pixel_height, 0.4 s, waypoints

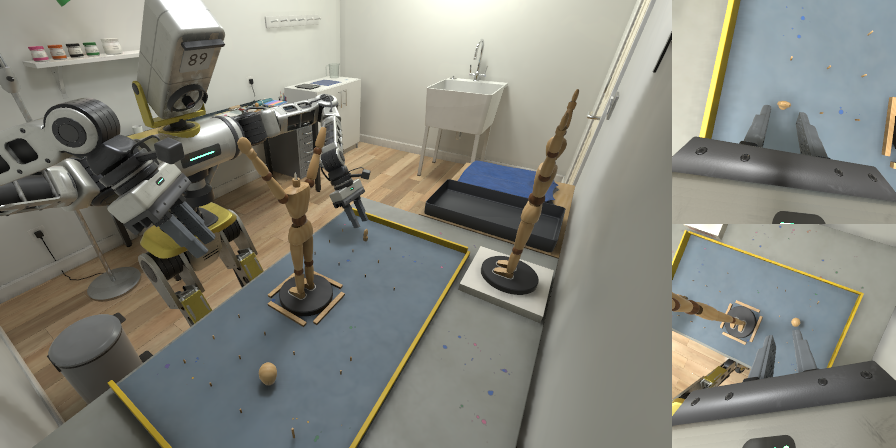R -213 300 407, 50 87 -1, -1 0 -100, 25. L 68 566 873, 40 87 -30, -60 0 -80, 37. Base. Camera 643, -1 55 83, 100 2 0

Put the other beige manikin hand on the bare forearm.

R201241343 L365233036500498500500 B500500500
